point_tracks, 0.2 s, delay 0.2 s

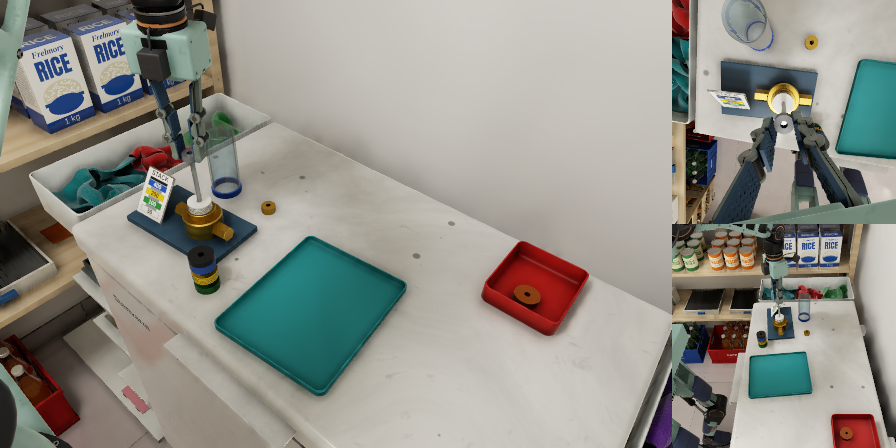R -227 -120 763, -2 76 65, 98 15 -16, 23. Base. Camera 605, 3 -75 -66
0: (171.6, 69.9, 0.685)
1: (174.2, 142.9, 0.767)
2: (200.3, 146.5, 0.760)
base: (0.000, 0.000, 0.000)

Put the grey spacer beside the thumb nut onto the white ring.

0: (173.0, 76.7, 0.691)
1: (178.4, 148.8, 0.772)
2: (198.2, 151.6, 0.767)
